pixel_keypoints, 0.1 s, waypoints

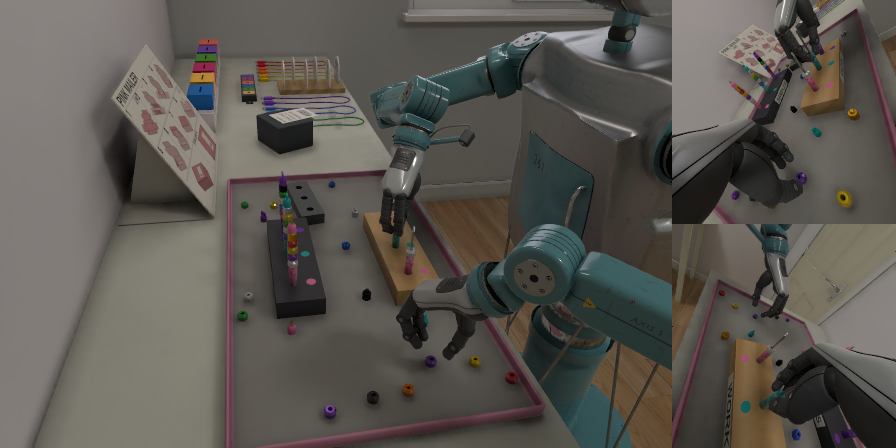R 109 3 864, -3 85 53, -50 45 -74, 6, tips 15 36 124, 24 57 125, 6 56 126. L 137 165 676, -3 84 54, 82 33 -47, 27, tips 15 -26 125, 24 -68 125, 6 -68 126. Base. Camera 547, 3 -84 -54

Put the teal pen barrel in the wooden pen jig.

R567416506562502503557510508t499506498i500497499m500496498 L608590515613701512580677515t500501500i500500500m500500500 B501500500
